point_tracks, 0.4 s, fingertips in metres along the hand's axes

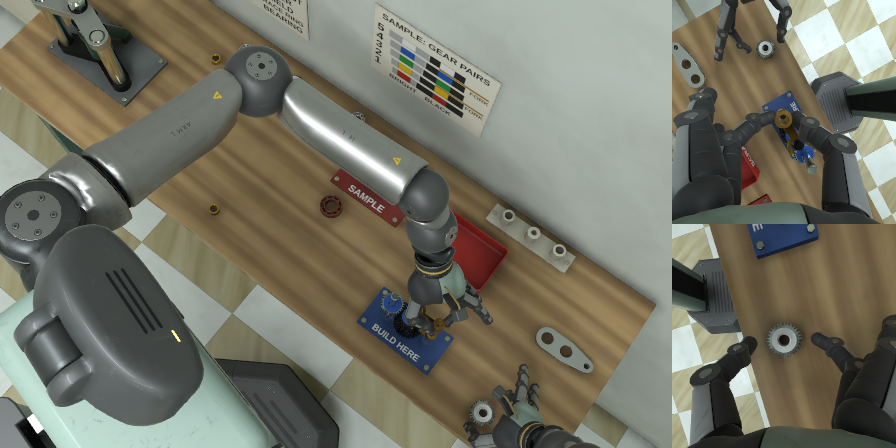R 277 346 1371, -31 -5 95, 77 -60 22, 63, tips 0 -41 145, 23 102 129, 0 40 146, -23 100 131. L 175 169 1279, 14 71 70, -95 30 -11, 14, tips 0 16 144, 23 -80 144, 0 -15 146, -23 -81 144. Base. Camera 1448, 0 -34 -94
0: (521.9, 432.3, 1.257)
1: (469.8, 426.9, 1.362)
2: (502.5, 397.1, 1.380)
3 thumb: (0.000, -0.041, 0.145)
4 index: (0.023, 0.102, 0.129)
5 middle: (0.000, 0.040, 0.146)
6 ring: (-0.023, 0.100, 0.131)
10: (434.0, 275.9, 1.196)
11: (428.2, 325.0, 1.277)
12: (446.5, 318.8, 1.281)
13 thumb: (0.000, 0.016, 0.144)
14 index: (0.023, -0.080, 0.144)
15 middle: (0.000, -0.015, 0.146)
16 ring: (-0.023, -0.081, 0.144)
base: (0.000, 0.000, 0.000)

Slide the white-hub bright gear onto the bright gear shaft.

0: (521.9, 432.2, 1.257)
1: (469.5, 427.1, 1.362)
2: (502.8, 396.8, 1.380)
3 thumb: (0.000, -0.042, 0.145)
4 index: (0.023, 0.102, 0.130)
5 middle: (0.000, 0.039, 0.146)
6 ring: (-0.023, 0.103, 0.129)
10: (432.5, 277.7, 1.208)
11: (430.5, 325.0, 1.291)
12: (441.3, 321.3, 1.293)
13 thumb: (0.000, 0.002, 0.139)
14 index: (0.023, -0.080, 0.145)
15 middle: (0.000, 0.006, 0.136)
16 ring: (-0.023, -0.082, 0.144)
